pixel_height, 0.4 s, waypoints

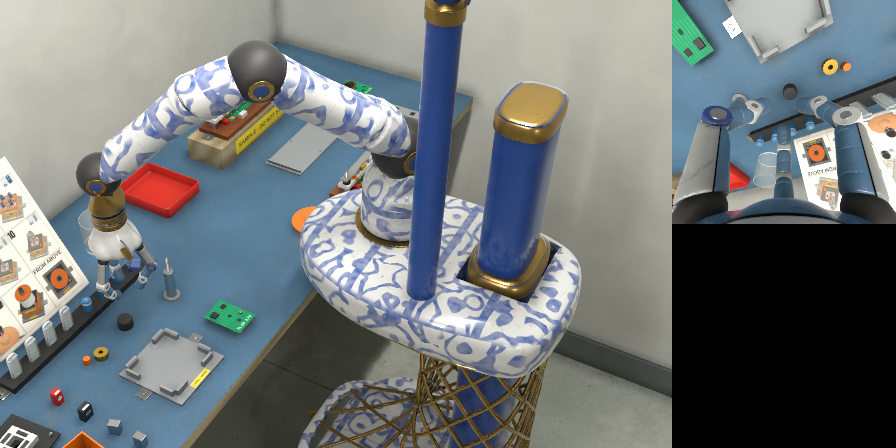R -384 1155 1205, 2 100 1, -100 2 -7, 34, tips 0 -25 146, 22 13 147, -22 12 147. Base. Camera 1275, 0 64 77, 100 0 0

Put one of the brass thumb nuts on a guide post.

R096337050498455502499i500500500m501500500 B500500500
